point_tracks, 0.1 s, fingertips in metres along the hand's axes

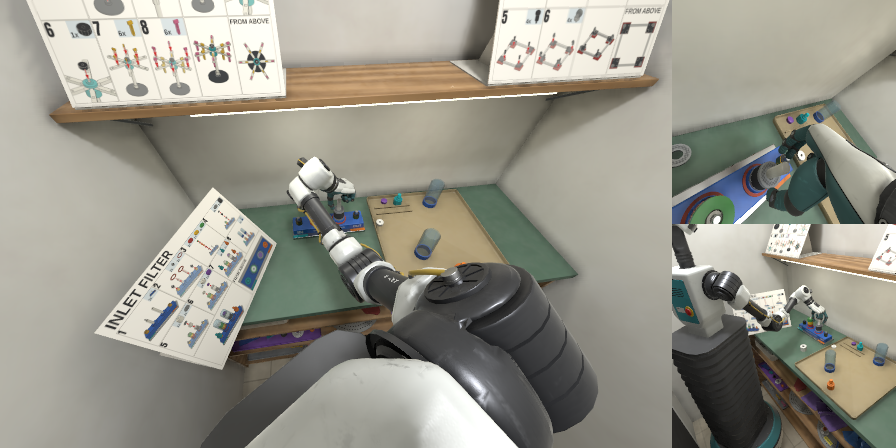R 14 -79 830, 0 64 77, 76 -50 41, 50, tips 15 14 124, 23 79 125, 7 79 125, -10 41 65, -22 40 59. Base. Head -38 50. Camera 720, 0 -64 -77
0: (339.2, 175.8, 0.738)
1: (331.4, 206.1, 0.816)
2: (345.8, 197.4, 0.845)
3 thumb: (0.015, 0.014, 0.124)
4 index: (0.023, 0.079, 0.125)
5 middle: (0.007, 0.079, 0.125)
6 ring: (-0.010, 0.041, 0.065)
7 little: (-0.022, 0.040, 0.059)
base: (0.000, 0.000, 0.000)
head: (-0.664, 0.872)

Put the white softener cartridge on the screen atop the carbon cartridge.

0: (342.8, 175.5, 0.706)
1: (334.3, 207.2, 0.784)
2: (349.2, 198.1, 0.813)
3 thumb: (0.015, 0.013, 0.125)
4 index: (0.023, 0.079, 0.126)
7 little: (-0.021, 0.040, 0.059)
